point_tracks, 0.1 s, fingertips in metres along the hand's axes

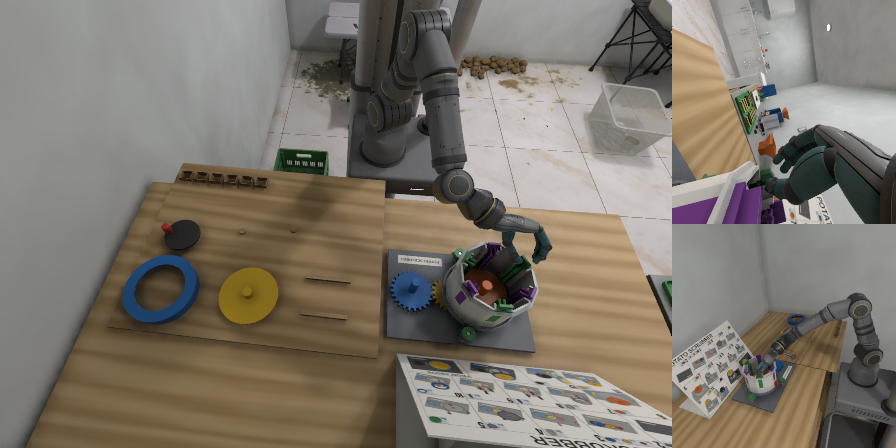R 389 68 678, 34 88 34, 89 -19 -42, 17, tips 13 25 104, 20 54 106, 6 54 106. Base. Camera 1621, 0 -53 -85
0: (517.1, 203.4, 0.637)
1: (516.4, 257.7, 0.685)
2: (536.8, 255.1, 0.670)
3 thumb: (0.013, 0.025, 0.104)
4 index: (0.020, 0.054, 0.106)
5 middle: (0.006, 0.054, 0.106)
base: (0.000, 0.000, 0.000)

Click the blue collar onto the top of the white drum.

0: (520.9, 199.1, 0.626)
1: (518.5, 254.9, 0.675)
2: (542.3, 251.7, 0.658)
3 thumb: (0.013, 0.020, 0.104)
4 index: (0.020, 0.059, 0.106)
5 middle: (0.006, 0.059, 0.106)
